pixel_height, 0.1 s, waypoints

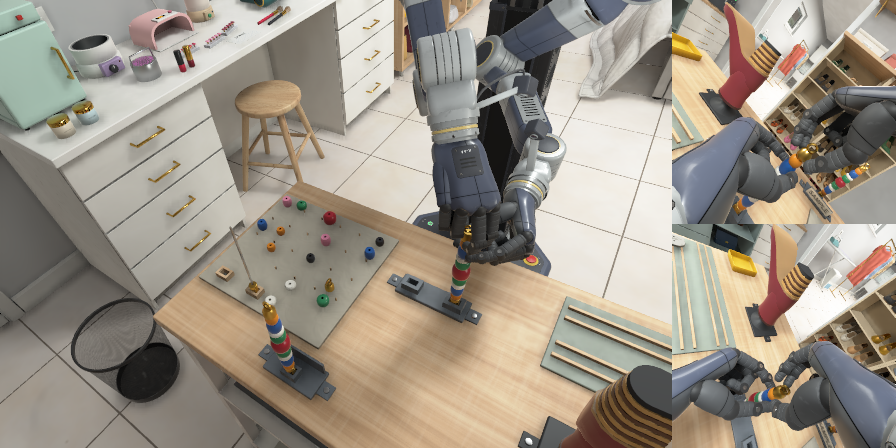R 147 458 419, -1 100 0, 15 0 -99, 22, tips 15 28 124, 24 66 125, 7 66 125, -10 40 66, -22 39 60. L 151 497 421, -93 18 -32, -32 0 95, 5, tips 16 -33 124, 16 -62 125, 7 -45 63, -10 -43 56, -22 -41 51. Base. Camera 652, -7 71 70, 100 9 0

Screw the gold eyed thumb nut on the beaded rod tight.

R467232194501412499501t500500500i500501501m500500500r500500499l500500500 L467248155500500500495t501486496i502513496m500500500r501501500l501501500 B500500500
